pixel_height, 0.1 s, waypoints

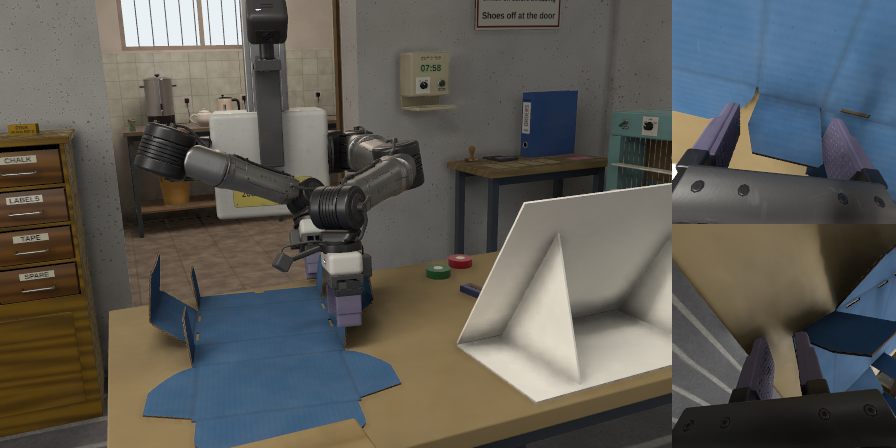R -57 404 1211, 10 81 -58, 14 -59 -80, 25. L 0 380 918, 2 99 -14, -17 14 97, 82. Base. Camera 431, -1 24 97, 100 3 0

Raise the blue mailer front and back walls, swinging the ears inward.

R315271026501501500500 L342310051500499500500 B500500500
